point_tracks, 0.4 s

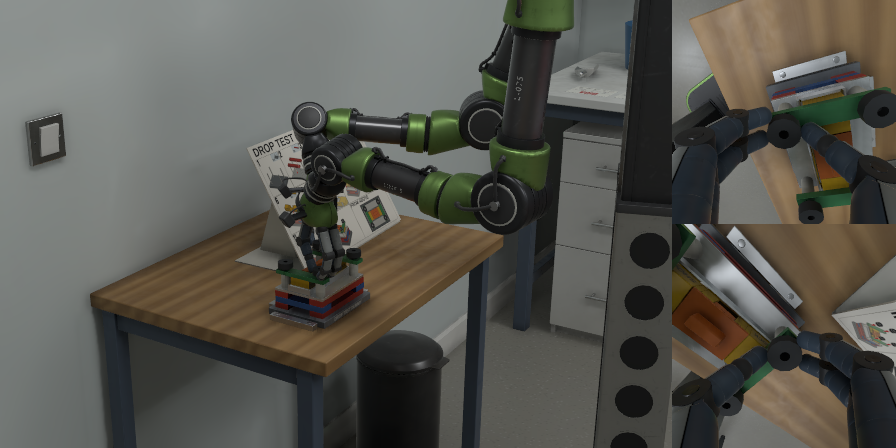R -32 35 2089, -2 93 37, -32 -36 88, 25, tips 0 -23 145, 12 20 147, -12 19 147. L -31 83 1953, 4 95 31, -60 -23 77, 26, tips 0 24 145, 12 -19 146, -12 -20 146. Base. Camera 848, 0 -94 -34
0: (319.9, 184.2, 2.044)
1: (322.7, 244.6, 2.070)
2: (315.8, 236.2, 2.109)
3: (0.000, -0.023, 0.145)
4: (0.012, 0.020, 0.147)
5: (-0.012, 0.019, 0.147)
10: (316.0, 206.0, 1.916)
11: (311.5, 263.9, 1.971)
12: (325.9, 270.2, 1.935)
13: (0.000, 0.024, 0.145)
14: (0.012, -0.019, 0.146)
15: (-0.012, -0.020, 0.146)
base: (0.000, 0.000, 0.000)

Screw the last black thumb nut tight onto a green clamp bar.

0: (319.8, 184.2, 2.045)
1: (321.8, 242.7, 2.078)
2: (316.9, 238.3, 2.099)
3: (0.000, -0.005, 0.139)
4: (0.012, 0.005, 0.141)
5: (-0.012, 0.006, 0.141)
10: (316.3, 205.8, 1.915)
11: (314.0, 265.1, 1.962)
12: (322.3, 268.2, 1.945)
13: (0.000, 0.006, 0.138)
14: (0.012, -0.004, 0.141)
15: (-0.012, -0.004, 0.141)
